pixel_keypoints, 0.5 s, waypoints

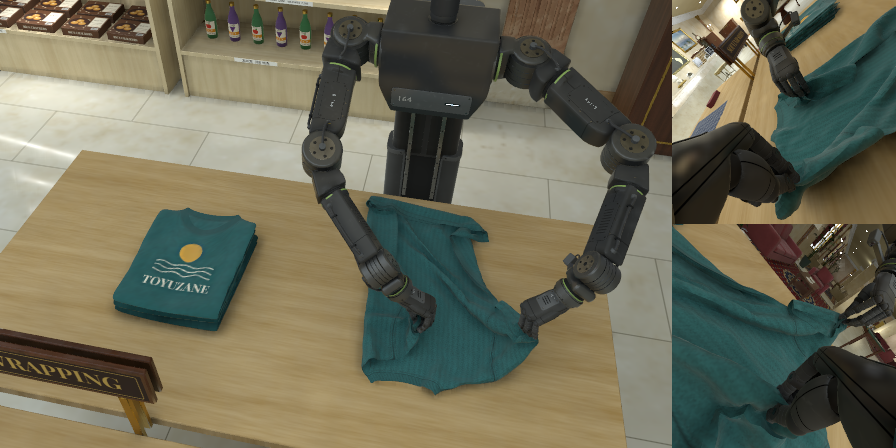R 198 229 1458, 3 77 64, 99 5 -10, 0, tips 13 30 105, 19 43 106, 3 41 107, -11 38 102, -23 40 92. L 425 223 1367, -2 70 71, 98 -11 13, 0, tips 11 -39 104, 18 -40 105, 3 -42 107, -11 -38 102, -24 -40 92. Base. Camera 2055, 1 -70 -71

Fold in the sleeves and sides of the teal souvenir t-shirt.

R574571486566625487575626487t504537479i496479489m502488493r500500500l501500500 L704599500t507468480i496520488m502513492r500500500l500500500 B500500500
